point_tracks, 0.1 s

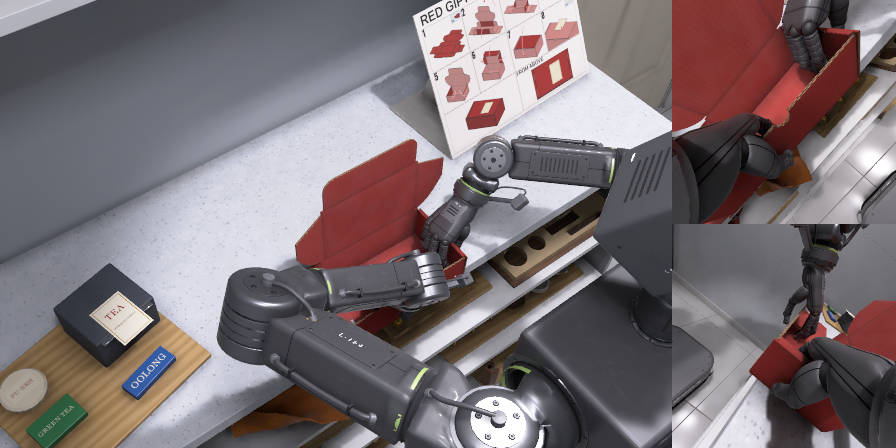R 200 61 1408, 0 71 70, -78 45 -44, 4, tips 14 33 104, 18 50 104, 4 50 104, -10 48 102, -23 50 92. L 111 160 1329, 10 76 64, 45 54 -72, 32, tips 18 -44 99, 16 -87 103, 0 -91 102, -10 -82 102, -23 -81 90. Base. Camera 2021, 1 -61 -79
0: (453.5, 208.4, 1.324)
1: (451.5, 253.7, 1.414)
2: (441.9, 260.0, 1.403)
3: (0.014, 0.033, 0.104)
4: (0.018, 0.050, 0.104)
5: (0.004, 0.050, 0.104)
6: (-0.010, 0.048, 0.102)
7: (-0.023, 0.050, 0.092)
10: (397.3, 265.6, 1.252)
11: (408.8, 327.3, 1.310)
12: (393.1, 308.0, 1.347)
13: (0.018, -0.044, 0.099)
14: (0.016, -0.087, 0.103)
15: (0.000, -0.091, 0.102)
16: (-0.010, -0.082, 0.102)
17: (-0.023, -0.081, 0.090)
base: (0.000, 0.000, 0.000)

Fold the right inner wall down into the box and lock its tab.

0: (449.4, 204.5, 1.327)
1: (447.1, 250.4, 1.416)
2: (439.5, 255.9, 1.407)
3: (0.015, 0.058, 0.092)
4: (0.017, 0.035, 0.098)
5: (0.004, 0.044, 0.102)
6: (-0.009, 0.045, 0.101)
7: (-0.022, 0.049, 0.091)
10: (396.5, 267.2, 1.261)
11: (410.5, 328.1, 1.317)
12: (394.7, 311.3, 1.353)
14: (0.018, -0.084, 0.105)
15: (0.001, -0.087, 0.103)
17: (-0.023, -0.082, 0.089)
